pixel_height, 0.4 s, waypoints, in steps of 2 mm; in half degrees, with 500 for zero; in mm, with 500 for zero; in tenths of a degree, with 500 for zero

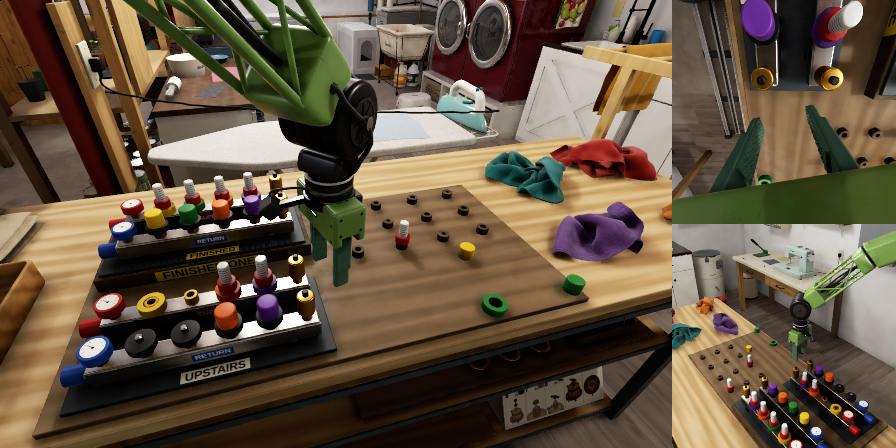R -11 379 405, -1 100 0, -50 0 86, 55. Base. Camera 1367, 0 59 81, 100 0 0

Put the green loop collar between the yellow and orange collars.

R424273483500500499500 B500500500
